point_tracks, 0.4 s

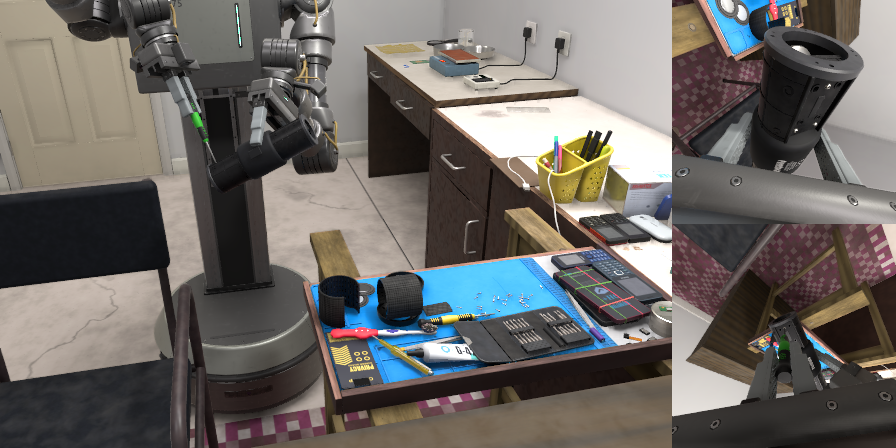R -273 -214 1117, 39 92 3, 36 -19 91, 16. L -126 -137 1100, -9 92 -37, -39 -38 -84, 69. Camera 611, -3 -89 -46
0: (163.4, 49.0, 1.113)
1: (183.5, 108.7, 1.100)
2: (194.7, 108.4, 1.133)
10: (274.8, 94.1, 1.145)
11: (254.2, 136.7, 1.062)
12: (277.8, 160.2, 1.137)

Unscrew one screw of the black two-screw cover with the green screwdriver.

0: (163.6, 49.8, 1.113)
1: (190.5, 107.1, 1.106)
2: (187.7, 110.9, 1.123)
10: (275.0, 93.3, 1.145)
11: (256.6, 138.2, 1.070)
12: (274.9, 157.0, 1.129)
